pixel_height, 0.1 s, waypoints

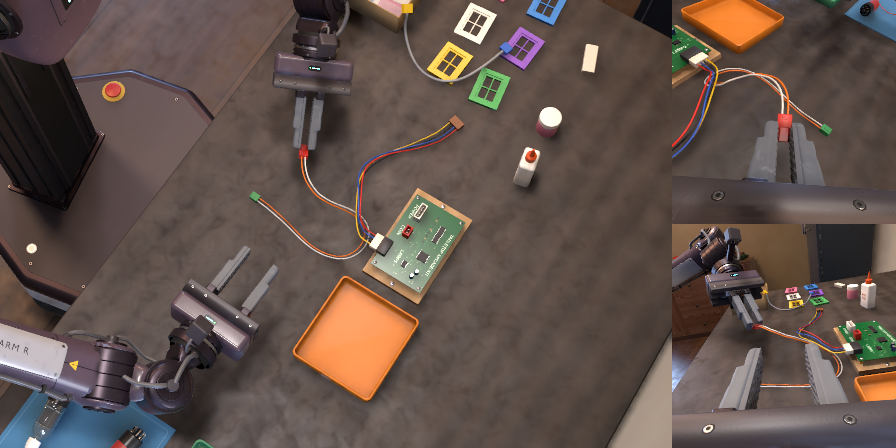R -96 1434 489, 55 12 83, 83 7 -56, 36. L -34 1480 699, -12 53 -84, -99 -14 5, 10. Camera 1561, 1 93 36, 100 -1 0

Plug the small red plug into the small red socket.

R256265127500500499500 L311146084494508501490
